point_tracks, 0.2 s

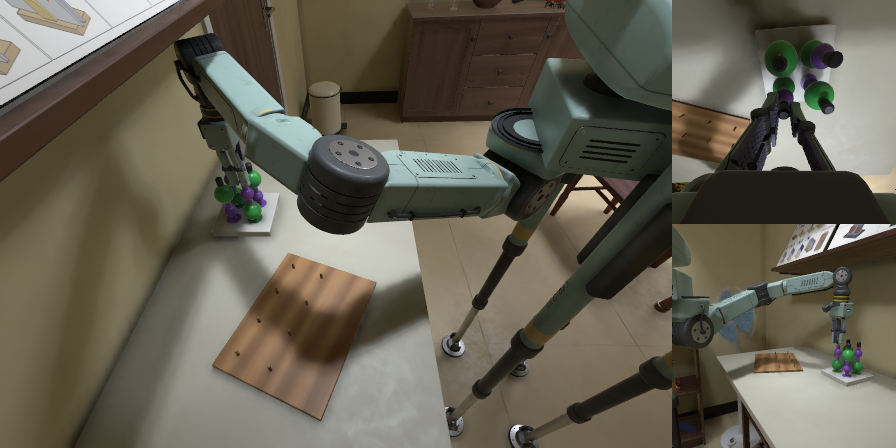R -217 -111 706, 4 69 72, 11 -72 68, 14. Base. Camera 583, -4 -69 -72
0: (223.6, 125.9, 0.620)
1: (237.1, 178.9, 0.695)
2: (241.9, 169.7, 0.718)
base: (0.000, 0.000, 0.000)

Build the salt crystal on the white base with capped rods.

0: (224.7, 129.4, 0.625)
1: (238.4, 180.7, 0.702)
2: (242.2, 173.3, 0.721)
